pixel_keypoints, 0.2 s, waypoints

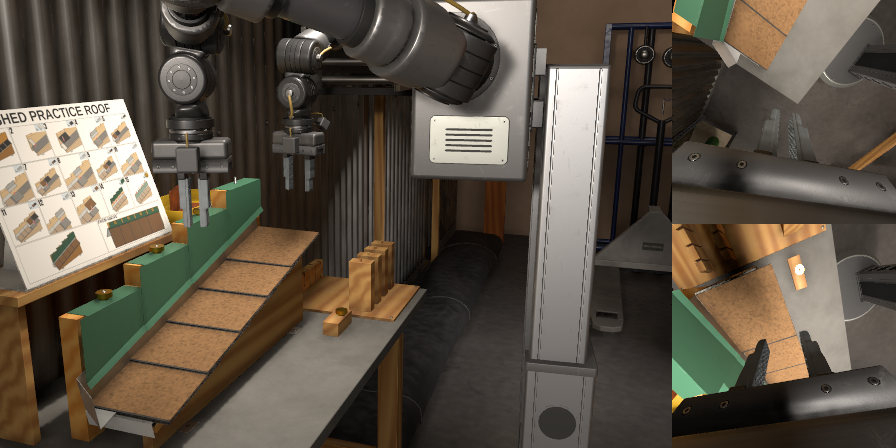R -85 -90 1581, 0 97 24, 89 11 -44, 40. L -213 -8 1051, 1 97 23, 100 -1 1, 14. Base. Camera 652, -1 -97 -24

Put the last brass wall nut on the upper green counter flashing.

R486375517475451516499453518 L356373500371490500349490500 B500500500
